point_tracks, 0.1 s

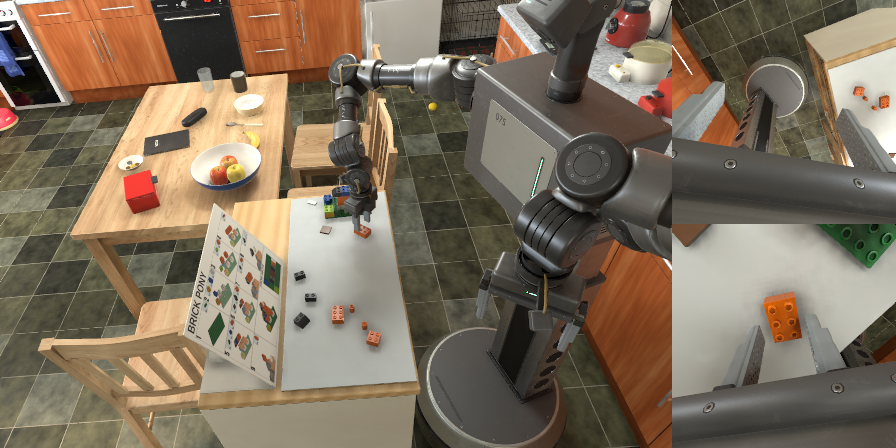R 84 -4 1467, 8 71 70, 64 -57 52, 41. L 281 153 697, 8 71 70, -85 -31 42, 110. Base. Camera 1078, -8 -71 -69
0: (359.7, 193.3, 1.383)
1: (355.3, 227.4, 1.451)
2: (367.0, 216.4, 1.483)
10: (538.4, 273.7, 0.614)
11: (478.4, 307.5, 0.724)
12: (566.2, 341.9, 0.670)
base: (0.000, 0.000, 0.000)

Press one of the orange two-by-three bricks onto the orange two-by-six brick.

0: (359.7, 194.4, 1.386)
1: (355.2, 228.3, 1.454)
2: (367.1, 217.4, 1.486)
10: (538.6, 273.5, 0.614)
11: (478.6, 307.3, 0.724)
12: (566.4, 341.7, 0.670)
